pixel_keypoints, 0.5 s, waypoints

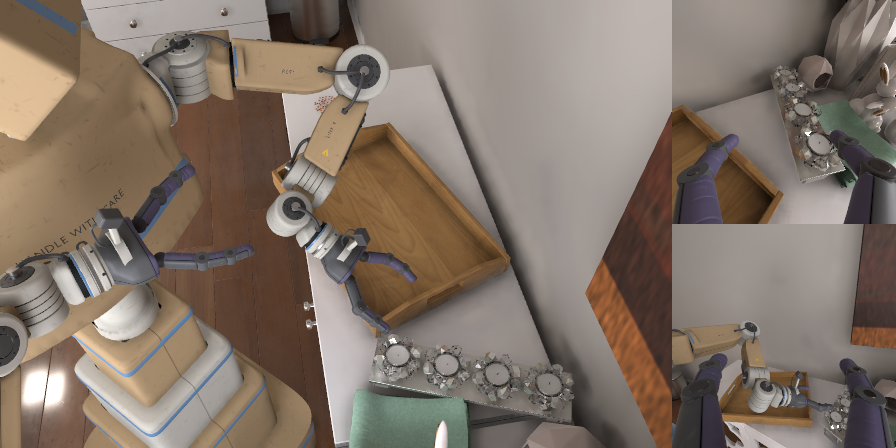R -158 -16 816, 81 -44 39, 58 70 -42, 126, tips 0 -74 146, 0 74 147. L 103 130 1085, 77 63 10, -43 63 -65, 105, tips 0 61 146, 0 -61 147. Camera 1079, -5 -62 -78

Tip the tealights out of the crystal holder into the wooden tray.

R289544499349424499405541499 L471637468529728472544625471t500500501i500500500
